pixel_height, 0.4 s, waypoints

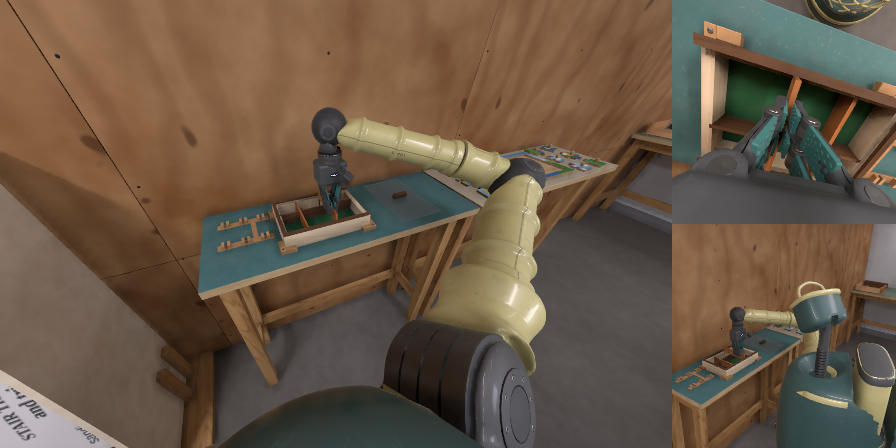R -17 386 571, 0 100 1, -92 0 -39, 5. Camera 457, 0 62 78, 100 0 0

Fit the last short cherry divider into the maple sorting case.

R329207066500500500495
